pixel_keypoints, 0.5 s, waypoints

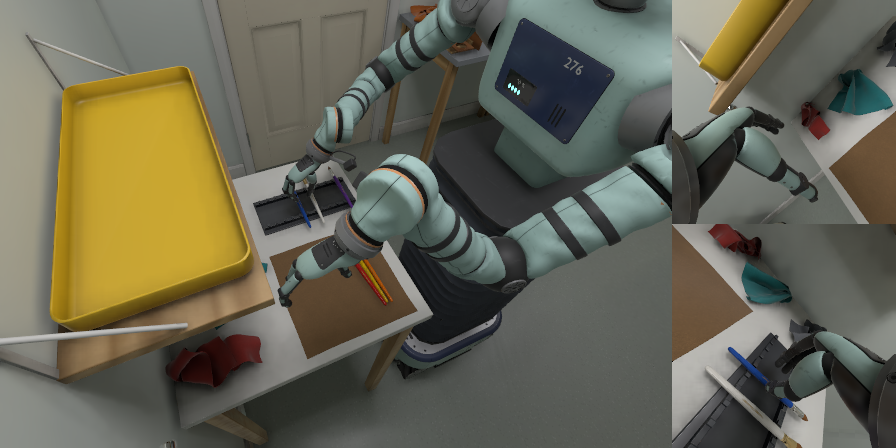R -86 -73 850, -3 59 81, -91 31 -26, 22, tips 13 22 105, 18 56 106, 4 57 106. L -28 91 509, -3 60 80, 92 -31 26, 81, tips 13 10 103, 18 -89 104, 3 -90 105. Base. Camera 709, 3 -59 -80

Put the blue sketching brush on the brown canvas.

R457402533468449530451457528t500500500i500500500m500500500 L479523500510571500449606500 B500500500
